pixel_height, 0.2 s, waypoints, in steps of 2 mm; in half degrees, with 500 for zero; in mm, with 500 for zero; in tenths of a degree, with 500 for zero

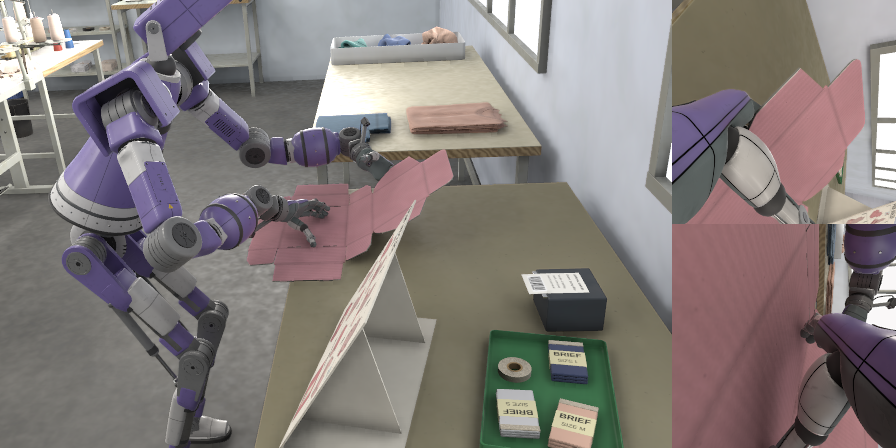R -79 780 1600, 77 64 -9, 13 -2 99, 96, tips 11 -37 106, 16 130 106, 3 131 108, -13 131 104. L 86 677 1762, -8 -15 -99, -81 -57 15, 96, tips 15 12 123, 20 -101 125, 4 -106 126, -13 -107 122. Base. Camera 1579, -2 43 90, 100 5 0

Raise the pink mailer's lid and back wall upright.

R321235396499500501500t511500501i509499502m501500500r500500500 L380170451500500500500t500501499i501505502m500500500r500500500 B500500500
